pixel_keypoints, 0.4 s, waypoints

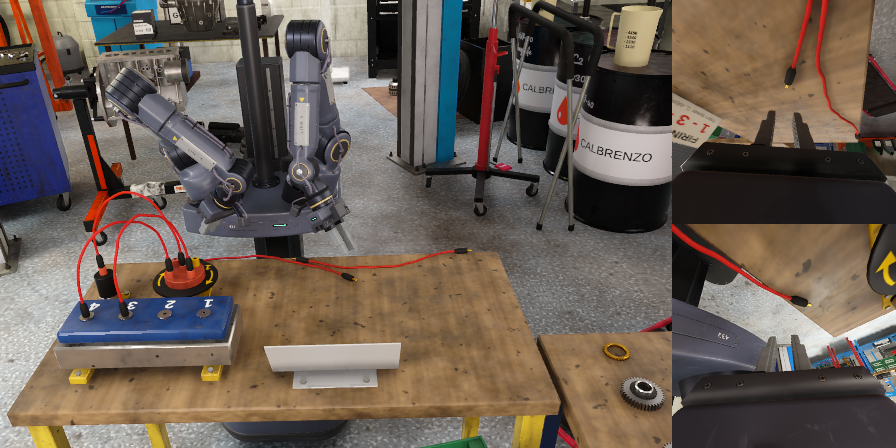R -351 12 1580, -49 59 65, -62 29 -73, 20. L 28 61 1464, 48 87 7, 53 -36 77, 24. Base. Camera 865, -5 -87 -49

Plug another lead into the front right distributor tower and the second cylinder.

R393484505377510506368520506 L483500526515551515504563518 B500500500
